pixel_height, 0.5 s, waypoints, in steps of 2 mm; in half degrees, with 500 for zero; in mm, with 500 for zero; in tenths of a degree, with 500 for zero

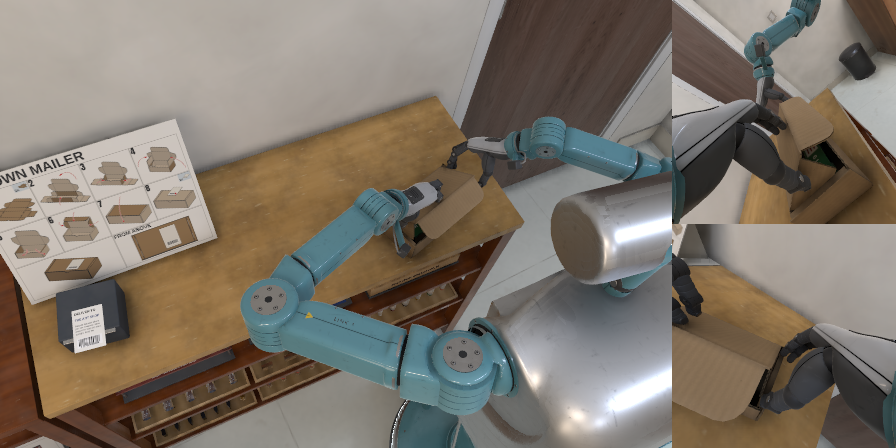R 342 1087 768, -29 92 -26, -62 2 78, 66, tips 15 6 124, 21 88 125, 4 87 125. L 217 1044 642, 15 95 27, -76 28 -59, 82, tips 15 1 125, 21 -95 126, 4 -97 125. Base. Camera 1964, 3 87 50, 100 -3 0

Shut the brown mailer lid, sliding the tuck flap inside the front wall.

R463177435500502499499t501500500i500500500 L423204468457466524502t500502500i501499500m500500500
